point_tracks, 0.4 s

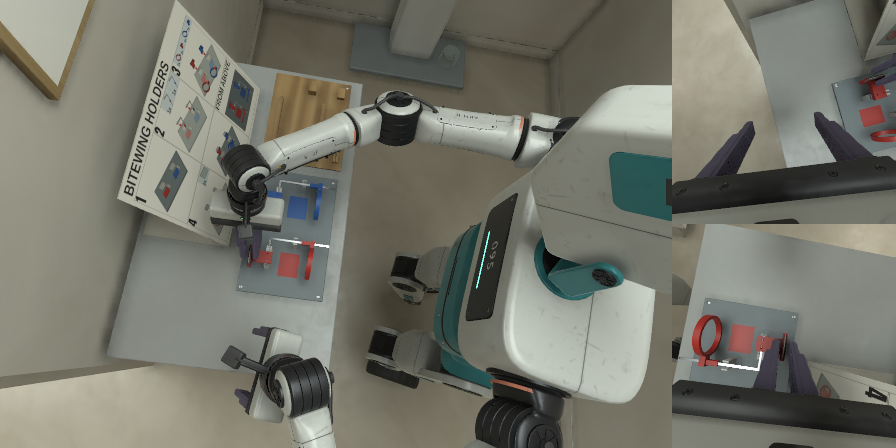R -184 58 896, -14 58 80, -99 -13 -8, 16. L -155 255 771, -43 17 88, 24 -93 30, 98. Base. Camera 960, 11 -28 -95
0: (247.4, 217.1, 0.799)
1: (257.1, 251.3, 0.897)
2: (240.4, 249.3, 0.894)
10: (269.9, 370.6, 0.665)
11: (259.8, 329.3, 0.789)
12: (240.9, 395.2, 0.754)
base: (0.000, 0.000, 0.000)

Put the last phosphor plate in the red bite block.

0: (247.4, 212.6, 0.786)
1: (260.4, 248.3, 0.884)
2: (237.2, 245.4, 0.880)
